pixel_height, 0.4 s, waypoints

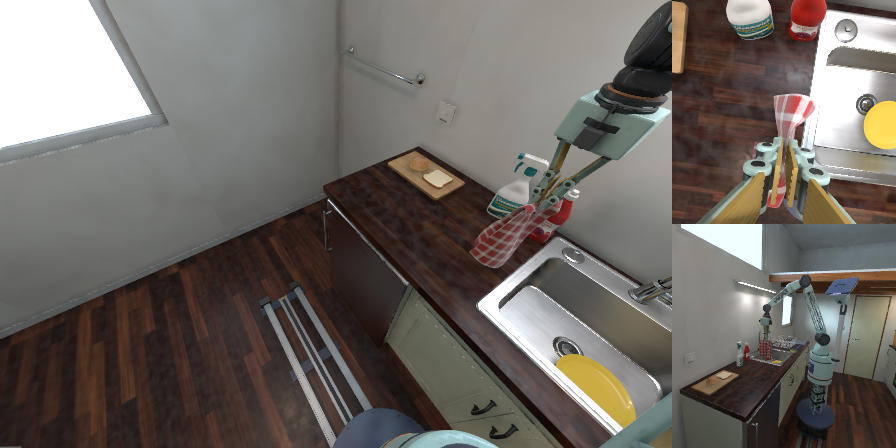R 526 430 463, 0 100 0, 55 0 -84, 4. Base. Head 19 48. Camera 907, 0 75 66, 100 0 0

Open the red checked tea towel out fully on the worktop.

R541199477500500500496 B500500500
